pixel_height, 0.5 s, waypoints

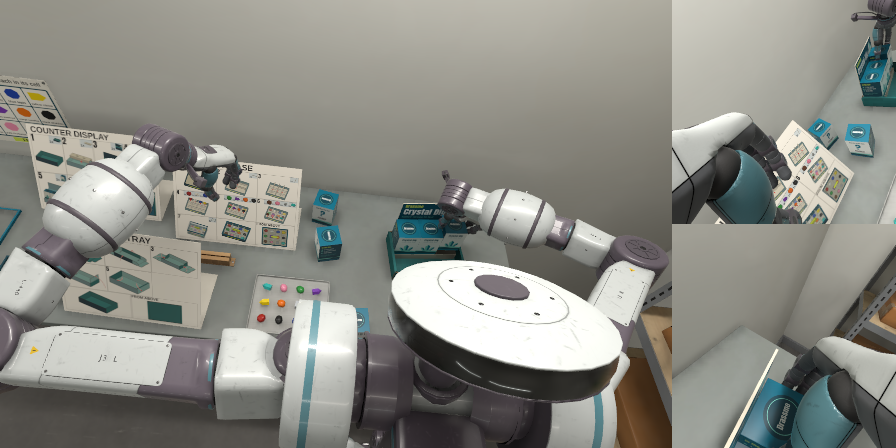R 509 1106 807, -13 98 18, 99 12 6, 72, tips 21 12 153, 30 104 154, 6 104 154. L -217 854 702, 0 100 0, -56 0 -83, 37, tips 22 -29 153, 30 -87 155, 6 -87 155. Base. Camera 1269, 8 81 58, 100 -9 0

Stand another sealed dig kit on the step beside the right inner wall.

R454227150500500500485t501511500i500493500m500496500 L222187415t500500500m500501500 B500500500
